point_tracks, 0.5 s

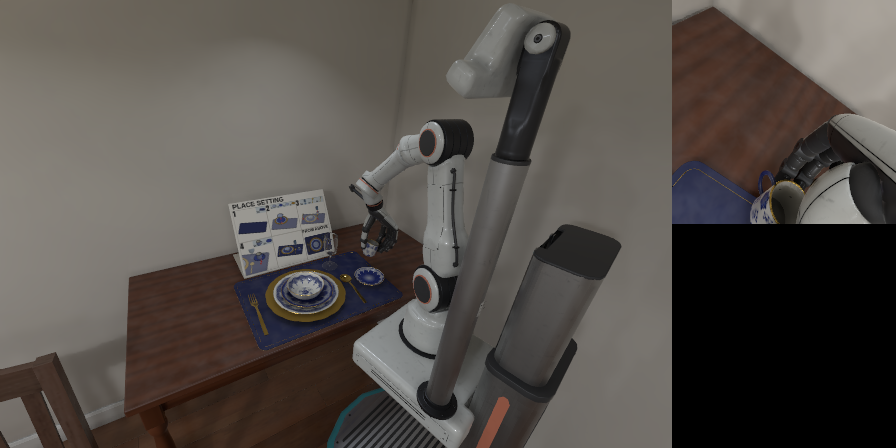R 146 88 1281, -29 90 33, 82 6 57, 47, tips 21 31 176, 30 99 178, 5 99 178, -17 93 173, -39 97 155. Base. Camera 770, 4 -89 -46
0: (380.0, 218.0, 1.241)
1: (364.0, 243.9, 1.262)
2: (376.1, 244.2, 1.300)
3: (0.021, 0.031, 0.176)
4: (0.030, 0.099, 0.178)
5: (0.005, 0.099, 0.178)
6: (-0.017, 0.093, 0.173)
7: (-0.039, 0.097, 0.155)
base: (0.000, 0.000, 0.000)

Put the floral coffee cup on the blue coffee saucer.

0: (377.0, 228.1, 1.181)
1: (363.9, 252.7, 1.236)
2: (376.6, 255.1, 1.237)
3: (0.023, 0.045, 0.173)
4: (0.030, 0.090, 0.176)
5: (0.006, 0.094, 0.177)
6: (-0.017, 0.094, 0.173)
